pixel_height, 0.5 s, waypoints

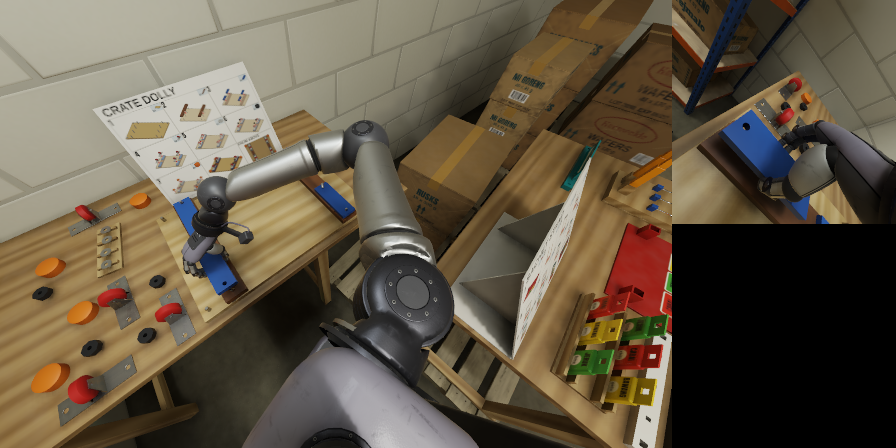R -294 512 211, 0 100 0, -77 0 -64, 43, tips 13 11 104, 20 66 105, 6 67 105, -9 36 47. Base. Head -54 57. Camera 594, 0 84 54, 100 0 0

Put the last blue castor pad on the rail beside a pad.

R215265072500500500485t502523495i499487498m499488497r500500500 B500500500 E501500
